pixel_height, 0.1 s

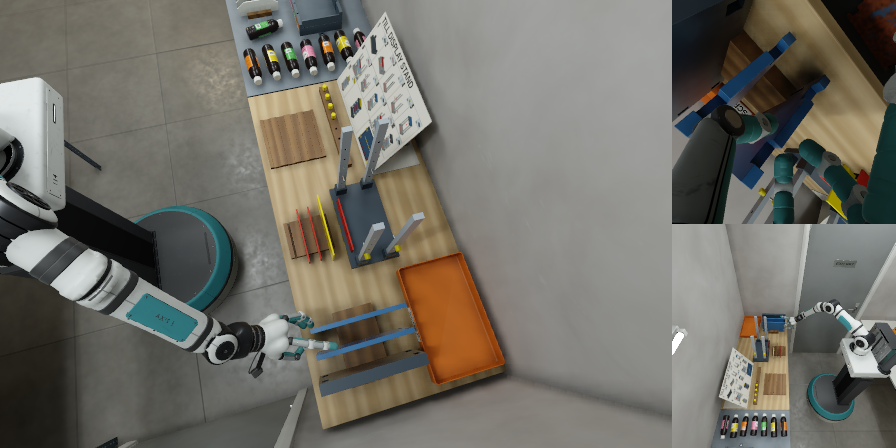R -52 912 -10, 70 71 7, -10 0 100, 29, tips 0 -22 147, 112 -37 129, 13 18 147, -13 18 146, -113 -37 129. Base. Camera 1026, 3 95 31, 100 -3 0

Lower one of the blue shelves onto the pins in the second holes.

R311330098500500500501i499500501m500500500r500500500l500500500 B500500500
